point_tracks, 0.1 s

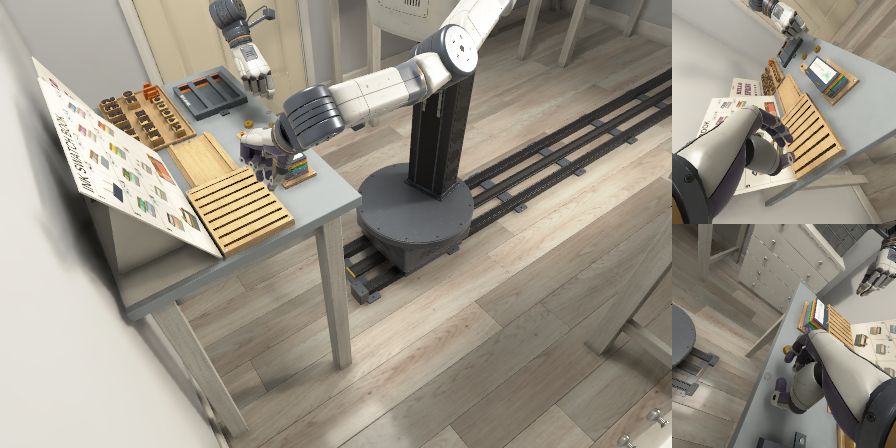R -191 -341 1195, 7 69 72, 51 60 -62, 15, tips 17 26 106, 17 67 107, 7 44 74, -10 40 66, -22 39 60. L -125 -83 821, -25 72 64, 54 66 -53, 13, tips 15 -33 125, 24 -60 125, 7 -61 126, -10 -40 66, -21 -39 60. Base. Camera 1467, -6 -69 -72
0: (255.1, 52.9, 1.108)
1: (261.2, 93.3, 1.206)
2: (266.5, 98.7, 1.184)
3: (0.017, 0.026, 0.106)
4: (0.017, 0.067, 0.107)
5: (0.007, 0.044, 0.074)
6: (-0.010, 0.040, 0.066)
7: (-0.022, 0.039, 0.060)
10: (278.4, 121.5, 0.744)
11: (271.4, 183.6, 0.812)
12: (263.2, 172.8, 0.829)
13: (0.015, -0.033, 0.125)
14: (0.024, -0.060, 0.125)
15: (0.007, -0.061, 0.126)
16: (-0.010, -0.040, 0.066)
17: (-0.021, -0.039, 0.060)
base: (0.000, 0.000, 0.000)

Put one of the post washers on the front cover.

0: (256.7, 60.3, 1.122)
1: (262.5, 99.5, 1.219)
2: (267.8, 105.0, 1.198)
3: (0.018, 0.027, 0.106)
4: (0.017, 0.067, 0.108)
6: (-0.010, 0.041, 0.066)
10: (278.4, 121.6, 0.744)
11: (271.5, 183.8, 0.812)
12: (263.1, 172.8, 0.830)
13: (0.015, -0.032, 0.125)
